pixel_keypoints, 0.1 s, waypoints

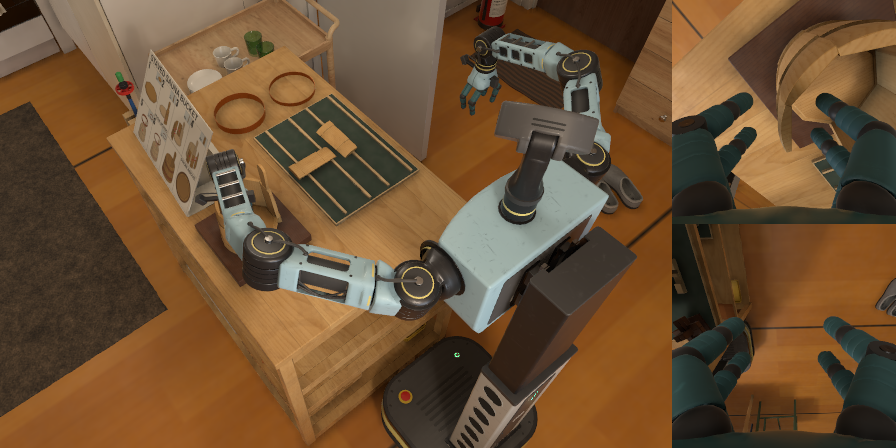R 437 -376 1728, 6 56 83, 80 -53 30, 68, tips 19 -42 131, 19 42 131, -19 42 131, -19 -42 131. L -238 0 1432, 5 58 81, -7 -81 58, 54, tips 19 35 131, 19 -35 131, -19 -35 131, -19 35 131. Base. Camera 1328, -5 -57 -82

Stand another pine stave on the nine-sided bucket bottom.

R646271500629327499651306500t500500500i500500500m500501500r500500500 L397434471407461475406500471t500500500i500500500m500500500r500501500 B500500500
